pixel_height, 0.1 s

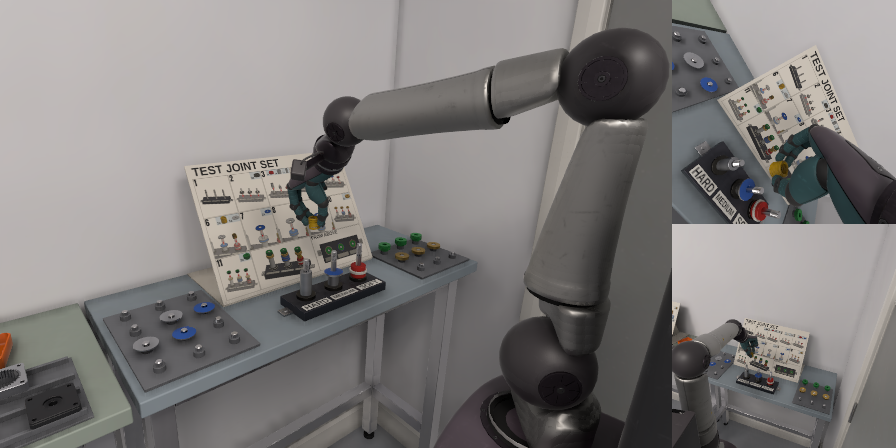R -35 261 804, 21 94 27, -78 0 62, 17, tips 15 31 124, 23 64 126, 7 64 125, -10 43 56, -22 42 51. Base. Camera 428, 1 32 95, 100 -3 0

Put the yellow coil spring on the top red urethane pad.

R341215162500503500486t501508498i499495499m500496499r500500500l501500500
